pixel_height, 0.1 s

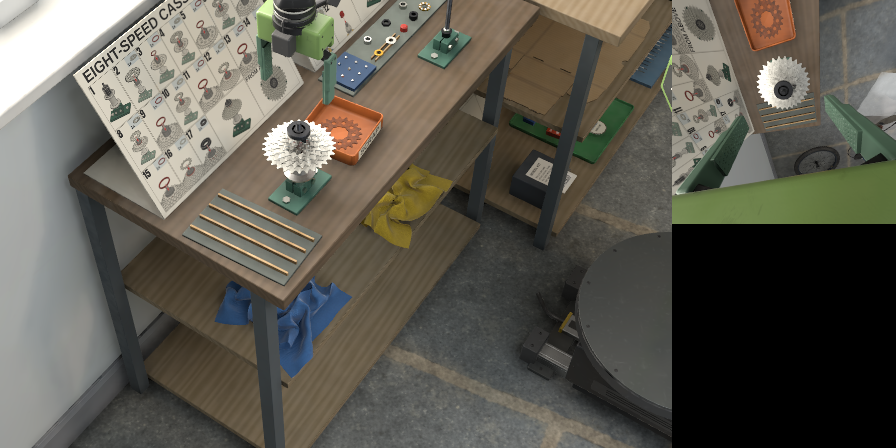R -52 1164 1236, 0 100 0, 88 -1 -48, 104. Base. Camera 1427, 1 78 63, 100 -1 0

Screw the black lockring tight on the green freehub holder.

done
